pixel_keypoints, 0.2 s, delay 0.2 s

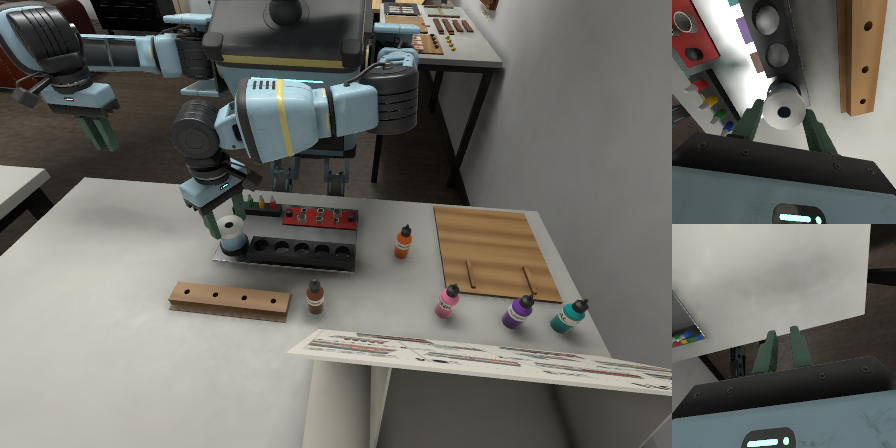R -489 -171 682, -2 71 71, -99 -11 9, 19. L -218 -2 650, -2 70 71, -58 57 -58, 55. Base. Camera 543, 2 -70 -71

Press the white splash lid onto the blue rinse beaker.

R240294500 L378429507380514511405487502
